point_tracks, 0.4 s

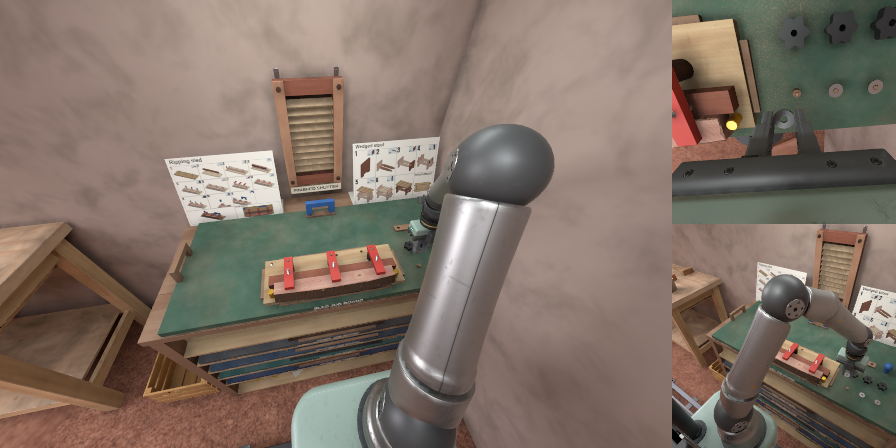R 287 84 763, 0 72 69, 98 -12 13, 23. Base. Camera 718, 0 -72 -69
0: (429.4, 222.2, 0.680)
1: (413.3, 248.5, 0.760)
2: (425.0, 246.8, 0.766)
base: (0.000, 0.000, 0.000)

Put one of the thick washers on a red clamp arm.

0: (397.3, 220.7, 0.652)
1: (387.3, 247.9, 0.733)
2: (393.3, 247.0, 0.736)
